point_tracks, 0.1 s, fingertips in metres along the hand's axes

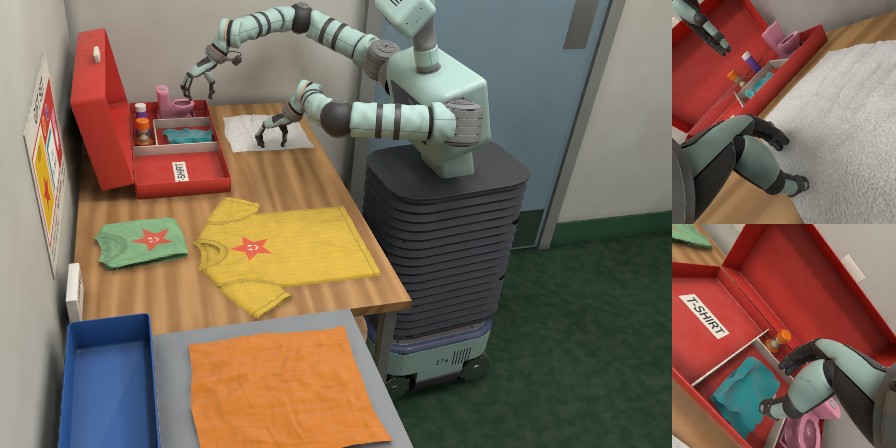R -396 -373 1880, -7 83 55, -93 13 -33, 47, tips 13 10 104, 18 69 106, 4 69 105. L -192 -245 1960, -9 76 64, 99 1 13, 48, tips 13 -9 105, 18 -69 105, 4 -69 105. Base. Camera 1671, 7 -84 -55
0: (197.2, 54.8, 1.814)
1: (210.5, 94.2, 1.891)
2: (187.5, 95.8, 1.869)
3 thumb: (0.013, 0.010, 0.104)
4 index: (0.018, 0.069, 0.106)
5 middle: (0.004, 0.069, 0.105)
10: (273.0, 107.7, 1.883)
11: (282.8, 142.7, 1.965)
12: (260.5, 142.0, 1.956)
13 thumb: (0.013, -0.009, 0.105)
14 index: (0.018, -0.069, 0.105)
15 middle: (0.004, -0.069, 0.105)
base: (0.000, 0.000, 0.000)

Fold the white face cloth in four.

0: (204.4, 56.7, 1.811)
1: (217.5, 96.0, 1.888)
2: (194.4, 97.8, 1.866)
3 thumb: (0.013, 0.009, 0.104)
4 index: (0.017, 0.068, 0.106)
10: (274.0, 111.6, 1.867)
11: (284.5, 147.2, 1.945)
12: (261.7, 146.8, 1.937)
13 thumb: (0.012, -0.009, 0.105)
15 middle: (0.002, -0.070, 0.106)
